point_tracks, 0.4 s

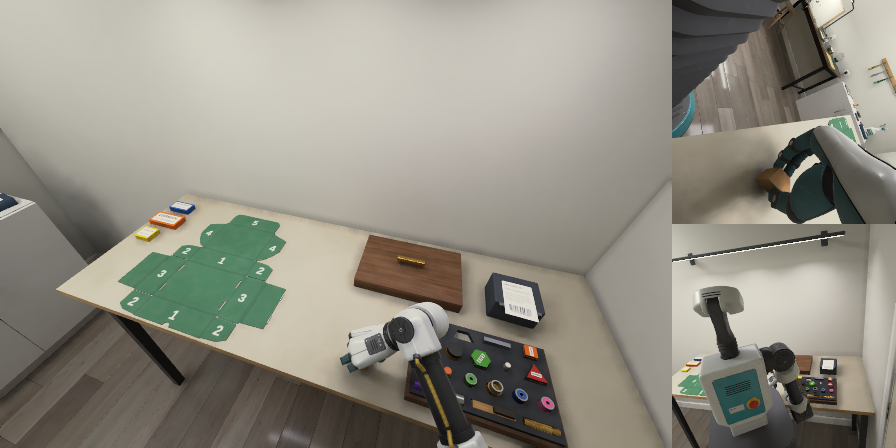R 59 330 670, -12 53 84, -94 20 -27, 19, tips 15 29 124, 24 64 125, 6 63 125, -10 40 60, -21 40 54. Base. Camera 706, 0 -77 -63
0: (370.6, 351.7, 0.569)
1: (366.6, 355.8, 0.675)
2: (351.8, 361.1, 0.665)
3: (0.015, 0.029, 0.124)
4: (0.024, 0.064, 0.125)
5: (0.006, 0.063, 0.125)
6: (-0.010, 0.040, 0.060)
7: (-0.021, 0.040, 0.054)
base: (0.000, 0.000, 0.000)

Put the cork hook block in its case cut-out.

0: (372.9, 344.7, 0.552)
1: (365.9, 351.3, 0.656)
2: (356.3, 354.5, 0.650)
3: (0.016, 0.042, 0.121)
4: (0.023, 0.058, 0.124)
5: (0.006, 0.055, 0.123)
6: (-0.010, 0.041, 0.057)
7: (-0.021, 0.041, 0.051)
